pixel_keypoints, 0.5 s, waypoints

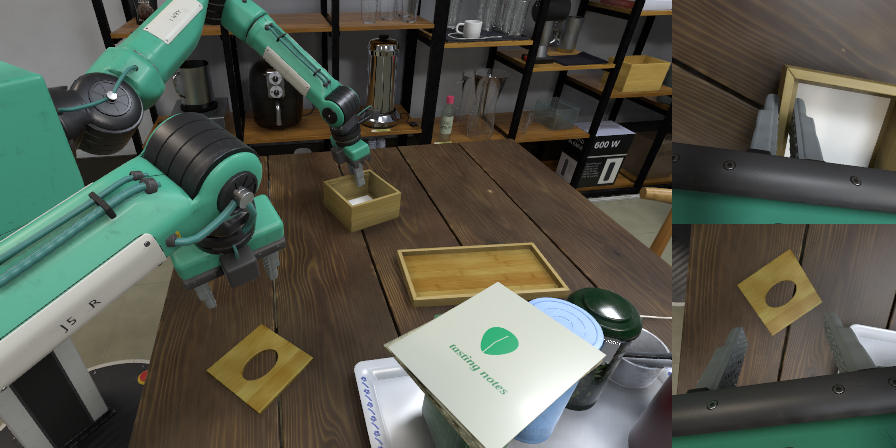R -117 72 516, -5 56 82, 87 -39 31, 70. L 57 -114 1084, 24 72 65, 48 49 -72, 11. Camera 573, 0 -82 -57

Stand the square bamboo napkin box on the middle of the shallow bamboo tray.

R409502679395555692458533649 L497389456511452460508447454
